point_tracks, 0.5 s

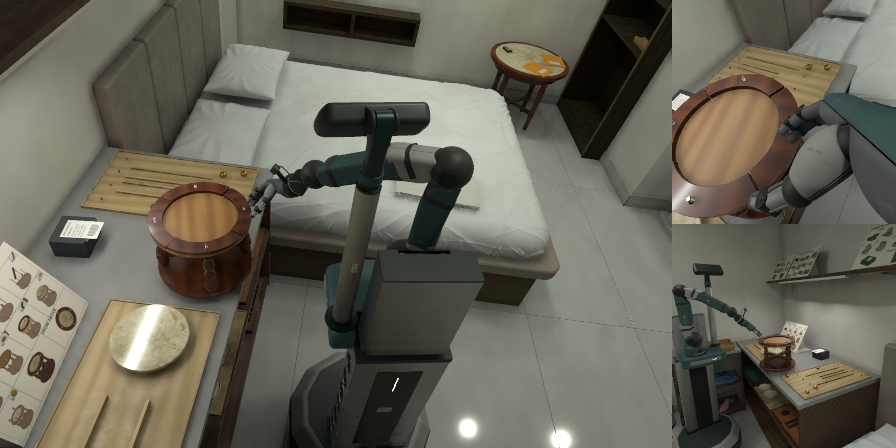R -238 -49 1358, -72 67 16, -22 -44 87, 73, tips 15 3 125, 24 91 126, 7 91 125. Base. Camera 2048, 11 -70 -71
0: (281.7, 177.3, 1.339)
1: (253.4, 212.8, 1.318)
2: (251.4, 199.7, 1.399)
3: (0.015, 0.003, 0.125)
4: (0.024, 0.091, 0.126)
5: (0.007, 0.091, 0.125)
base: (0.000, 0.000, 0.000)

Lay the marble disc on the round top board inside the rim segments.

0: (271.9, 213.7, 1.278)
1: (234.2, 242.2, 1.225)
2: (239.5, 241.0, 1.319)
3: (0.015, 0.001, 0.124)
